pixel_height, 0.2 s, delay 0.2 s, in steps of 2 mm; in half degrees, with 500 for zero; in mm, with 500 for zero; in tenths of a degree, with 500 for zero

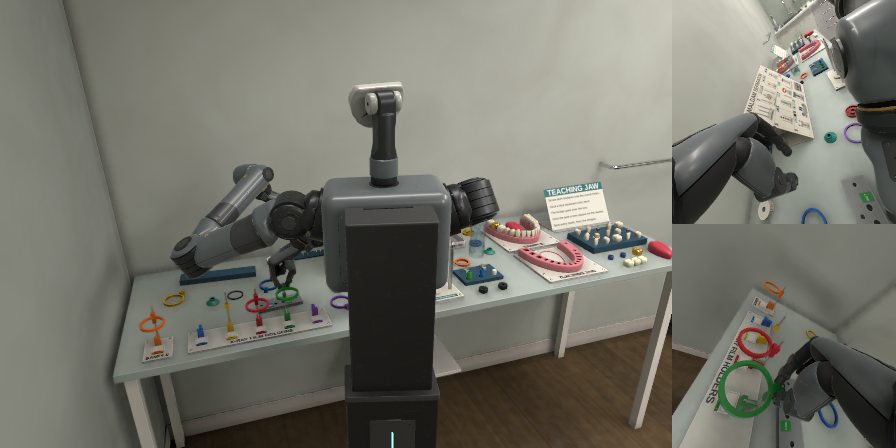R -202 777 1341, 0 100 -6, -100 0 5, 0, tips 16 34 122, 24 55 124, 6 45 63, -14 43 56. L -200 647 1494, 0 100 0, -82 0 -58, 13, tips 17 -26 123, 25 -67 125, 6 -44 75, -13 -41 67. Base. Camera 1754, -2 40 92, 100 4 0

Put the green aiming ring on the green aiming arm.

R283289478500499500500t508525489i498476487m500500500r500500500 L284225554500500500499t500500500i500500500m500500500r500500499 B500500500
